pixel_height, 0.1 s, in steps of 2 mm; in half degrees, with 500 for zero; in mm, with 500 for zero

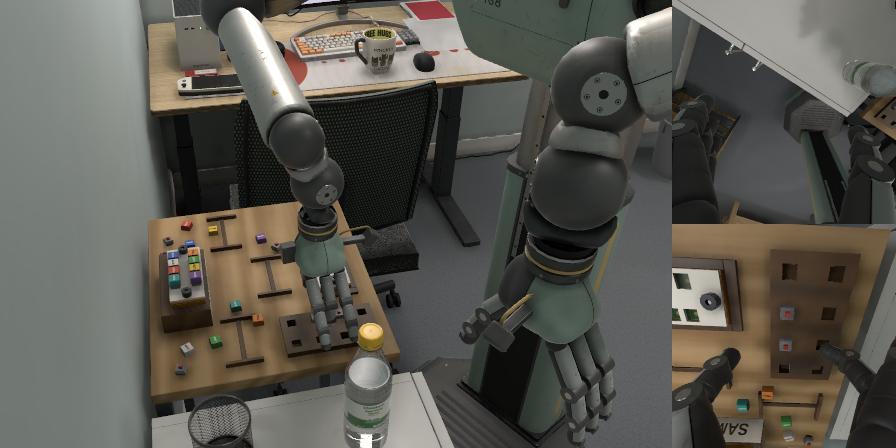R -23 761 800, 0 100 0, 34 0 -94, 79, tips 0 -54 145, 23 103 129, 0 43 144, -23 102 129. L 200 535 458, 0 100 0, -65 0 76, 126, tips 0 76 145, 23 -74 147, 0 -74 147, -23 -74 147. Camera 1629, 0 60 80, 100 -1 0

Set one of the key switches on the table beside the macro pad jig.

R316302434500508500482t500509499i500500500m500489486r500500500 L526372547500500500500
